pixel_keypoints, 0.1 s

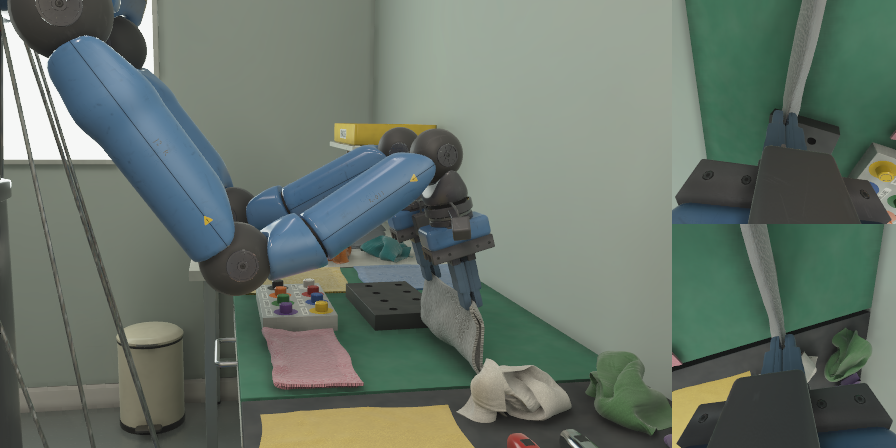R 201 112 1006, 26 95 20, 95 -28 13, 5. L 167 84 1187, 26 94 20, -95 29 -13, 5. Base. Camera 1181, 1 -99 -15

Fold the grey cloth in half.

R595512498612626499625618498 L561486498577583499587577498 B500500500
